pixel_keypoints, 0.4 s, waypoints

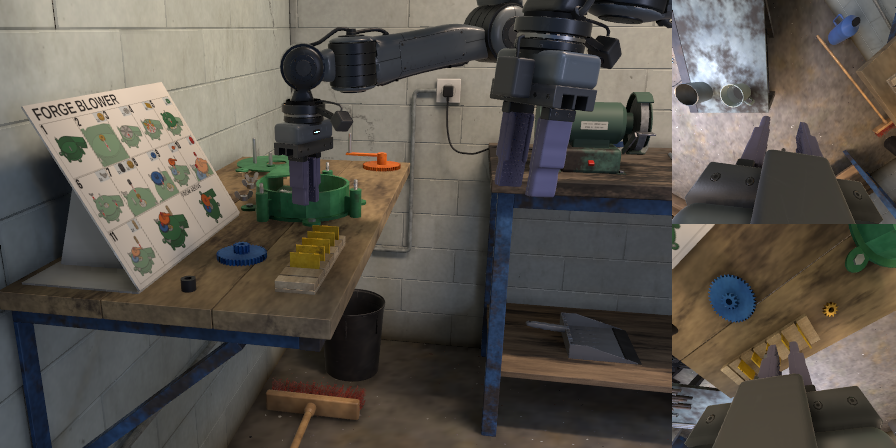R -50 -47 1082, 1 96 29, 57 -25 78, 17. L 188 -45 649, -11 97 24, -38 -26 88, 39. Base. Camera 1217, 0 -96 -29

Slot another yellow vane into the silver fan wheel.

R465397397464521396469510404 L709247501 B500500500
